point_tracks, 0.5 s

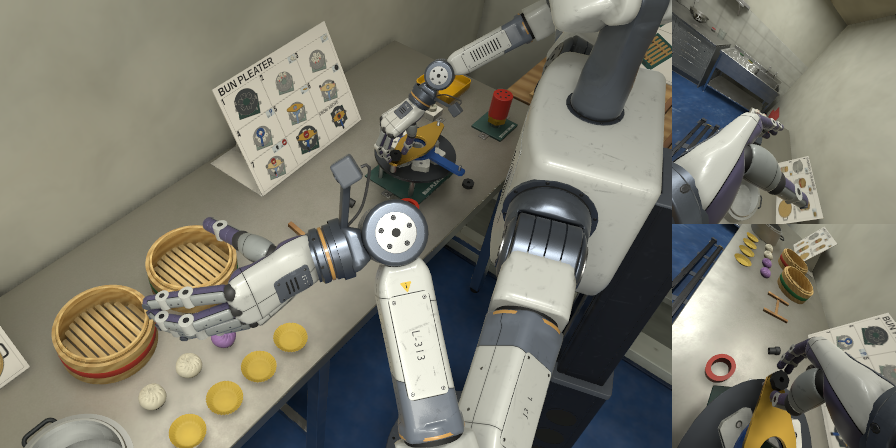R 149 -177 1638, -4 67 74, -89 32 -33, 34, tips 15 22 125, 24 71 126, 7 71 125, -10 40 66, -21 39 60. L -160 43 701, -91 -15 38, 37 -70 61, 96, tips 15 12 123, 21 -106 124, 4 -106 125, -13 -107 122, -28 -104 102. Base. Camera 1220, 4 -67 -74
0: (400.5, 113.9, 1.549)
1: (404.2, 149.0, 1.647)
2: (385.5, 155.1, 1.629)
3: (0.015, 0.022, 0.125)
4: (0.024, 0.071, 0.126)
5: (0.007, 0.071, 0.125)
6: (-0.010, 0.040, 0.066)
7: (-0.021, 0.039, 0.060)
10: (284.0, 284.5, 0.655)
11: (211.2, 224.8, 0.736)
12: (155.4, 305.6, 0.666)
13: (0.015, 0.012, 0.123)
14: (0.021, -0.106, 0.124)
15: (0.004, -0.106, 0.125)
16: (-0.013, -0.107, 0.122)
17: (-0.028, -0.104, 0.102)
base: (0.000, 0.000, 0.000)

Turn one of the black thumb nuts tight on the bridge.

0: (400.4, 114.0, 1.548)
1: (396.1, 145.4, 1.654)
2: (393.6, 159.6, 1.618)
10: (283.8, 284.4, 0.655)
11: (211.1, 224.8, 0.736)
12: (155.3, 305.5, 0.666)
